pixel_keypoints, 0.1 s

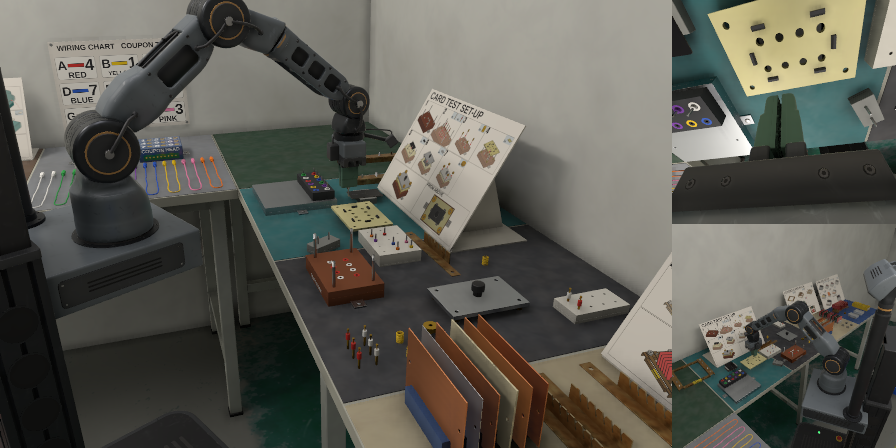R 29 -100 1362, 0 92 40, 29 38 -88, 2. Base. Camera 557, -1 -92 -40

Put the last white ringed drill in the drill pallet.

R500352534499424531501426536 B500500500
